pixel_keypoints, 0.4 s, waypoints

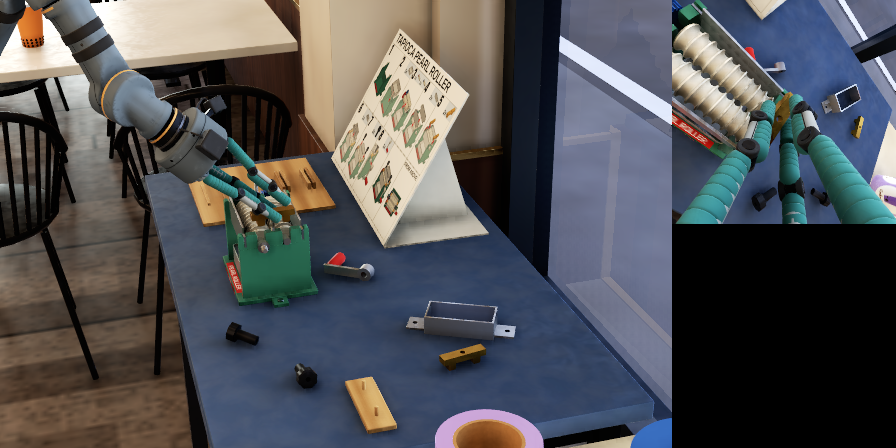R -95 -26 1738, 72 54 45, 65 -74 -17, 20. Base. Camera 880, -4 -90 -43

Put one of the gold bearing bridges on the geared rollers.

R380411501431487500445462501 B500500500
